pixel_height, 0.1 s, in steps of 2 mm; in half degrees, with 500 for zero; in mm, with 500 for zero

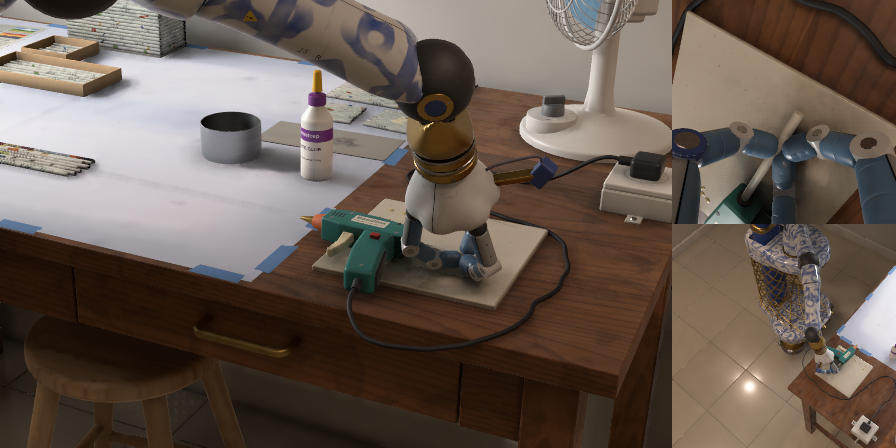R 141 517 1038, 21 90 39, -45 44 -78, 4, tips 0 -14 132, 7 4 133, -7 4 132. Camera 1282, 1 42 91, 100 -2 0

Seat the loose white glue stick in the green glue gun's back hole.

R454260383498500501496t500503499i496498497m503498497
